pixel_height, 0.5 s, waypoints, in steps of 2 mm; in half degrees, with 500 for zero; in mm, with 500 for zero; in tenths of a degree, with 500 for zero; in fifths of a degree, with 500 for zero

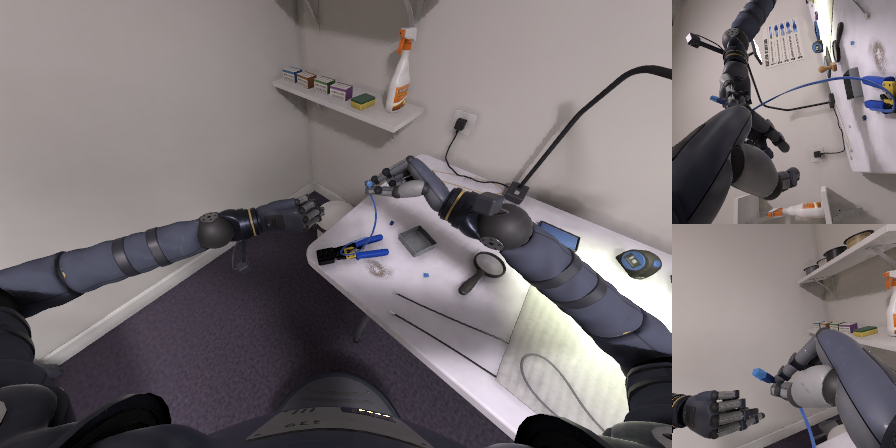R 71 286 342, -89 42 19, -5 -49 87, 0, tips 15 40 126, 18 52 126, 6 45 63, -10 44 56, -22 42 50. L -55 399 387, 50 33 80, -86 28 43, 11, tips 15 -29 124, 15 -65 125, 6 -43 74, -10 -40 66, -21 -39 60. Base. Head 2 50. Camera 1323, 0 76 65, 100 0 0

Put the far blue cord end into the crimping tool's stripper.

R375138557482522515500t503515495i501487495m500500500r500500500l500500500 L324214464492477502499i500501500m500500500r500500500l500499499 B500500500
